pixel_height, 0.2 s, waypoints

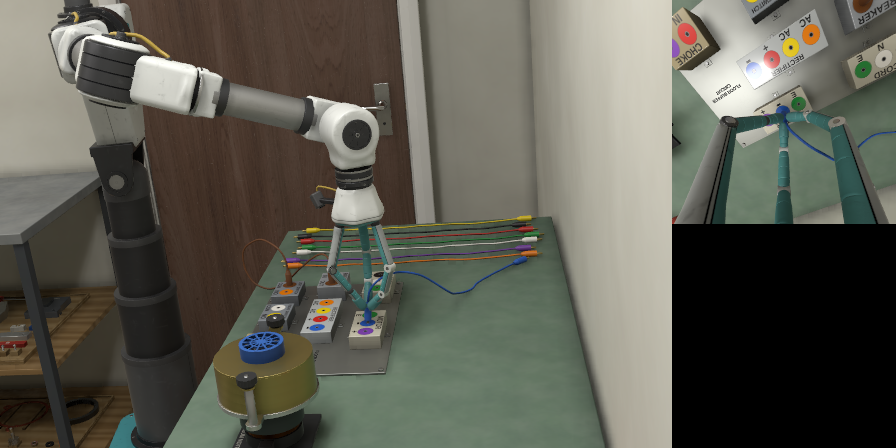R -15 600 1391, -1 100 0, 93 1 38, 4, tips 0 -7 199, 8 6 199, -7 4 199. Base. Camera 664, -3 31 95, 99 11 0

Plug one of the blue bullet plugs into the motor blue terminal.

R367302063500500500496t500508498i488492495m511494495 B500500500
